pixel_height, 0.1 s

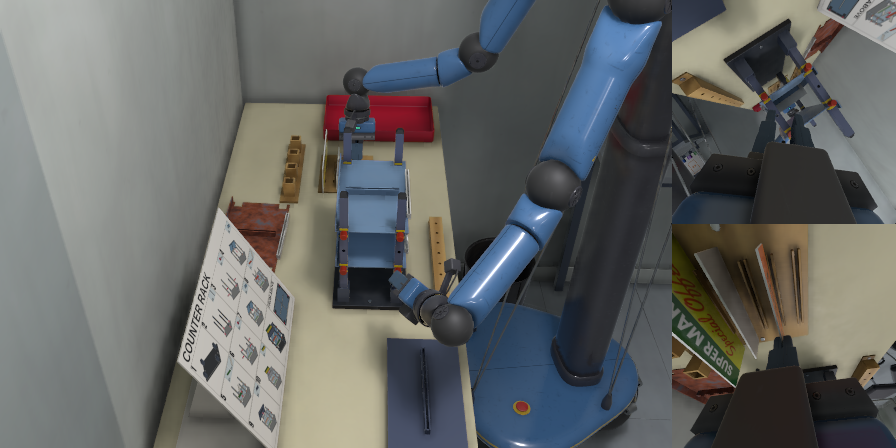R 52 1177 1714, 0 96 -27, 100 -1 -2, 1. L 130 1071 1132, -32 36 87, -71 -70 3, 24. Base. Camera 1246, 0 63 78, 100 0 0

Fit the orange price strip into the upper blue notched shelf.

R367158101500501501499 L401282175 B500500500
